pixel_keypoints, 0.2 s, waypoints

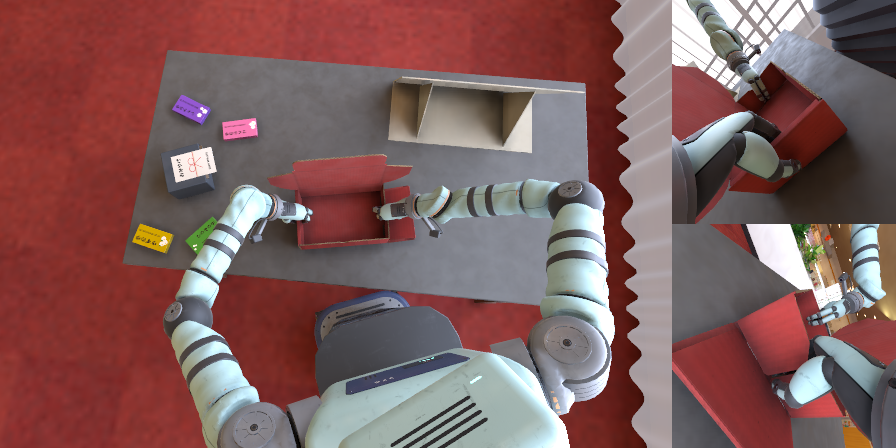R 133 -34 1119, -16 -8 98, -98 14 -14, 0, tips 12 32 101, 18 45 105, 2 44 105. L -103 -11 1087, 2 21 98, -99 13 -1, 15, tips 13 -26 104, 18 -53 105, 3 -53 105. Base. Camera 1886, -2 -21 -98

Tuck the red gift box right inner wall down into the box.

R559484503553480505539482501t501484504i500512500m501513500 L456476500456494500466491500t500499500i500500500m500501500 B500500500
